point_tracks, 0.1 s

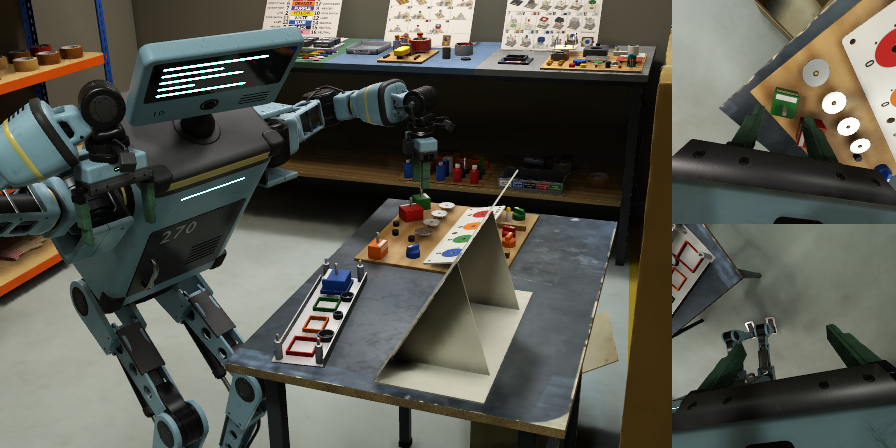R -362 4 1367, 4 93 37, -67 30 -67, 110. L 220 -113 2115, 3 93 37, 26 35 -90, 52. Base. Camera 776, -4 -93 -37
0: (108.6, 156.8, 1.323)
1: (150.9, 213.9, 1.411)
2: (84.7, 237.4, 1.324)
10: (420.0, 134.7, 2.071)
11: (424.9, 183.8, 2.083)
12: (415.0, 175.3, 2.148)
base: (0.000, 0.000, 0.000)

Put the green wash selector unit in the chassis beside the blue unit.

0: (108.6, 156.7, 1.323)
1: (151.0, 213.9, 1.411)
2: (84.7, 237.3, 1.324)
10: (420.3, 140.1, 2.075)
11: (425.1, 189.1, 2.087)
12: (415.2, 180.5, 2.152)
